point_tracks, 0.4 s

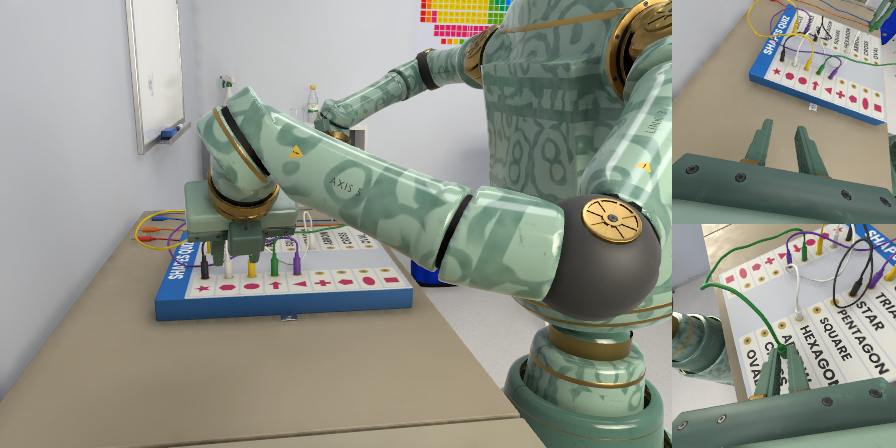R -8 -40 1124, -3 89 -45, -100 0 6, 10. L -118 34 665, -20 51 84, 96 -7 27, 30. Base. Camera 359, 1 -97 -26
0: (332.9, 152.5, 1.178)
1: (338.6, 203.0, 1.124)
2: (323.5, 203.0, 1.125)
10: (241.4, 195.6, 0.565)
11: (256.5, 250.1, 0.672)
12: (213.3, 253.5, 0.659)
base: (0.000, 0.000, 0.000)

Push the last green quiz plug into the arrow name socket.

0: (330.7, 168.2, 1.129)
1: (335.0, 220.1, 1.069)
2: (324.4, 220.1, 1.069)
10: (241.3, 195.7, 0.565)
11: (256.4, 250.2, 0.672)
12: (213.2, 253.6, 0.658)
